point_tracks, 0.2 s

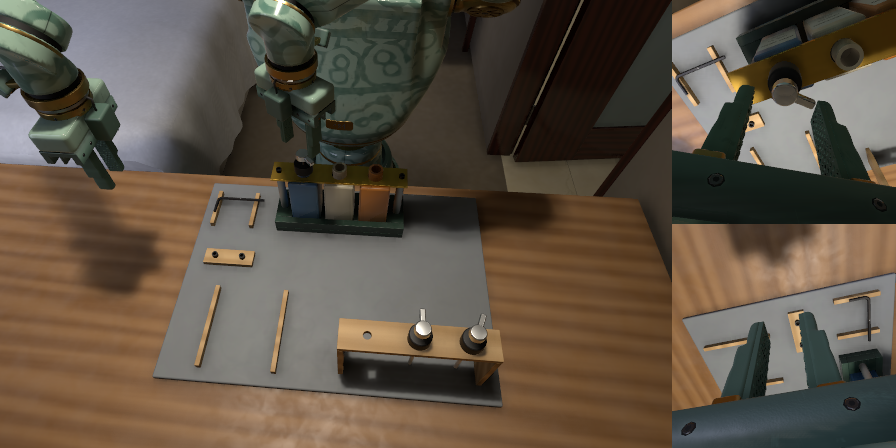R -325 -74 619, 1 59 81, 8 -81 58, 25. L -57 -132 687, 1 58 82, 78 51 -37, 46. Base. Camera 695, -1 -58 -82
0: (65.5, 103.6, 0.521)
1: (102.2, 183.1, 0.606)
2: (114.3, 160.2, 0.632)
10: (292.2, 75.5, 0.589)
11: (314.9, 149.3, 0.675)
12: (284.1, 131.2, 0.699)
base: (0.000, 0.000, 0.000)

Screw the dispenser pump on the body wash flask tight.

0: (65.5, 104.1, 0.521)
1: (102.3, 183.5, 0.606)
2: (114.3, 160.6, 0.632)
10: (292.0, 76.1, 0.589)
11: (319.4, 143.1, 0.683)
12: (279.1, 138.1, 0.691)
